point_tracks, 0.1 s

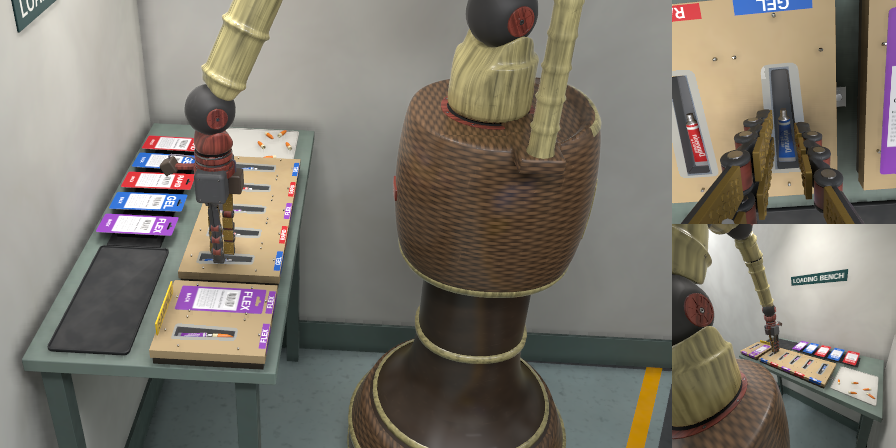R -210 45 1425, -2 83 55, -9 55 -83, 19. Camera 871, 3 -84 -54
0: (215.3, 191.3, 1.359)
1: (221.7, 241.7, 1.441)
2: (217.1, 253.9, 1.409)

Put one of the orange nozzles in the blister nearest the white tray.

0: (215.3, 191.2, 1.359)
1: (221.7, 241.7, 1.441)
2: (217.1, 253.8, 1.409)
